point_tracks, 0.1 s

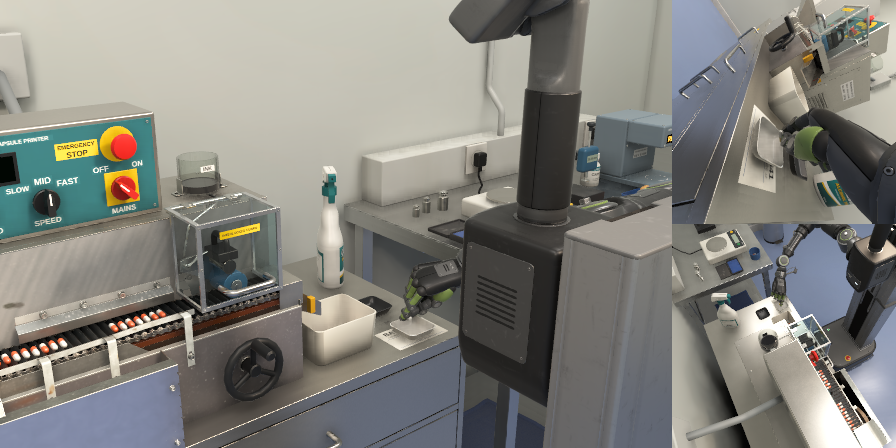R 162 176 1427, -32 79 52, -92 -14 -36, 0, tips 23 68 101, 25 84 113, 6 50 71, -12 46 64, -26 44 58. Camera 671, -1 -94 -33
0: (442.0, 266.4, 1.364)
1: (422.0, 313.1, 1.431)
2: (413.0, 312.1, 1.424)
3: (0.023, 0.068, 0.101)
4: (0.025, 0.084, 0.113)
5: (0.006, 0.050, 0.071)
6: (-0.012, 0.046, 0.064)
7: (-0.026, 0.044, 0.058)

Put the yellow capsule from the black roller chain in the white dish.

0: (441.8, 270.7, 1.367)
1: (421.8, 317.1, 1.433)
2: (412.8, 316.1, 1.426)
3: (0.023, 0.070, 0.100)
4: (0.024, 0.082, 0.113)
7: (-0.026, 0.044, 0.057)
